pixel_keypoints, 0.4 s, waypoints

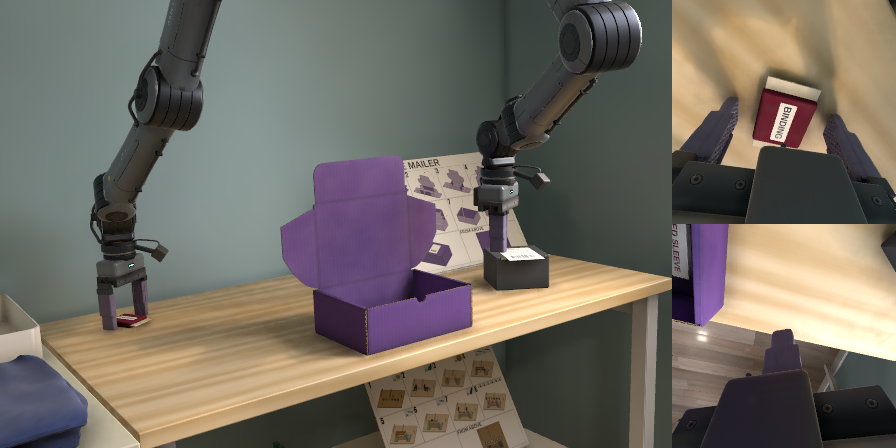R 317 42 1487, 3 98 17, 51 -16 84, 0. L -426 187 1547, 5 98 17, 37 -18 91, 92. Base. Camera 450, -4 -98 -17

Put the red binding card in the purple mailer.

R660440499658532499662529499 L285551499301630488280645511
